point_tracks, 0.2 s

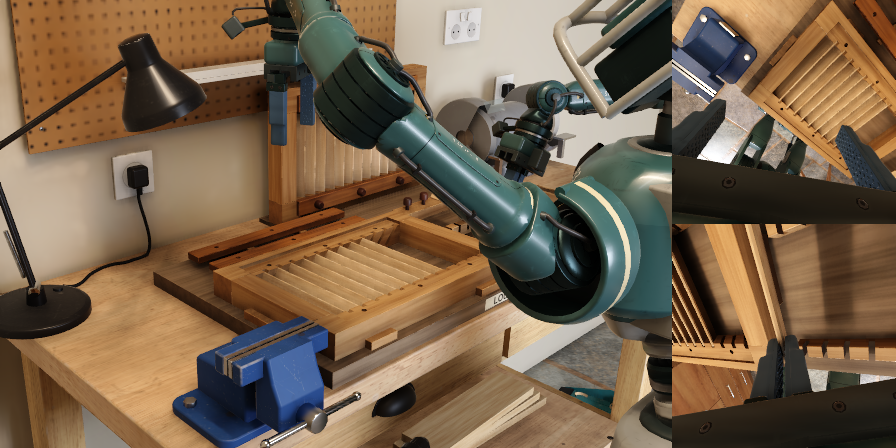R 310 -38 1490, -37 93 6, 64 20 74, 5. L -59 -137 1124, -2 93 36, 28 -34 90, 110. Base. Camera 621, 2 -93 -36
0: (527.4, 141.7, 1.482)
1: (499.3, 200.8, 1.480)
2: (505.8, 203.8, 1.499)
10: (293.4, 37.5, 1.081)
11: (307.5, 114.8, 1.182)
12: (276.7, 136.0, 1.066)
base: (0.000, 0.000, 0.000)

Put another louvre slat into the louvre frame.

0: (511.3, 150.1, 1.459)
1: (479.3, 207.4, 1.450)
2: (484.4, 211.0, 1.464)
10: (293.2, 37.6, 1.081)
11: (307.5, 114.9, 1.182)
12: (276.6, 136.1, 1.066)
